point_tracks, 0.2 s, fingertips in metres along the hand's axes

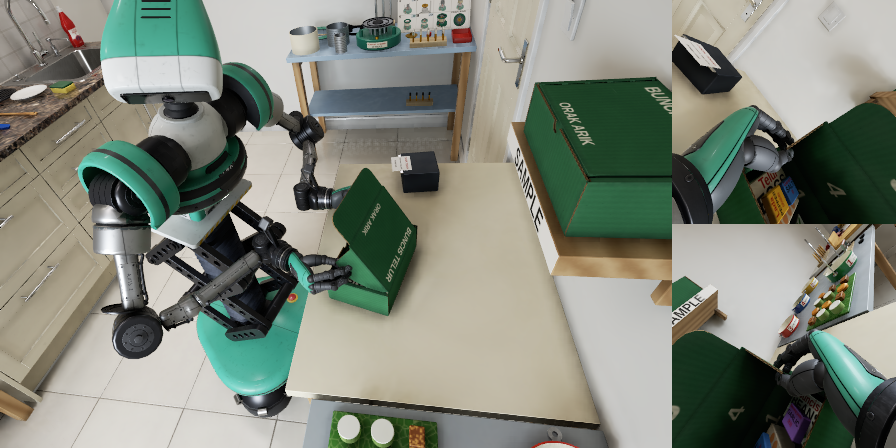R 21 99 847, 99 -11 -3, 6 69 -73, 1, tips 14 40 123, 24 55 126, 6 56 124, -10 43 55, -22 42 50. L 110 -44 985, 64 50 -58, -76 51 -39, 1, tips 15 -38 124, 24 -54 126, 7 -55 126, -10 -43 56, -22 -42 51. Base. Camera 784, -11 -72 -69
0: (291.8, 272.8, 0.851)
1: (344.2, 263.5, 0.855)
2: (344.9, 270.8, 0.839)
3 thumb: (0.014, 0.040, 0.123)
4 index: (0.024, 0.055, 0.126)
5 middle: (0.006, 0.056, 0.124)
6 ring: (-0.010, 0.043, 0.055)
7 little: (-0.022, 0.042, 0.050)
10: (346.8, 185.8, 1.055)
11: (374.0, 208.2, 0.981)
12: (379.8, 204.1, 0.989)
13 thumb: (0.015, -0.038, 0.124)
14 index: (0.024, -0.054, 0.126)
15 middle: (0.007, -0.055, 0.126)
16 ring: (-0.010, -0.043, 0.056)
17 little: (-0.022, -0.042, 0.051)
base: (0.000, 0.000, 0.000)

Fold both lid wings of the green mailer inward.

0: (293.6, 270.3, 0.854)
1: (345.7, 261.2, 0.860)
2: (346.5, 267.9, 0.846)
3 thumb: (0.018, 0.056, 0.117)
4 index: (0.020, 0.039, 0.120)
5 middle: (0.006, 0.049, 0.121)
7 little: (-0.022, 0.042, 0.051)
10: (347.0, 186.8, 1.052)
11: (373.5, 210.1, 0.978)
12: (379.2, 206.4, 0.986)
13 thumb: (0.017, -0.058, 0.116)
14 index: (0.021, -0.041, 0.121)
15 middle: (0.005, -0.043, 0.120)
17 little: (-0.021, -0.041, 0.052)
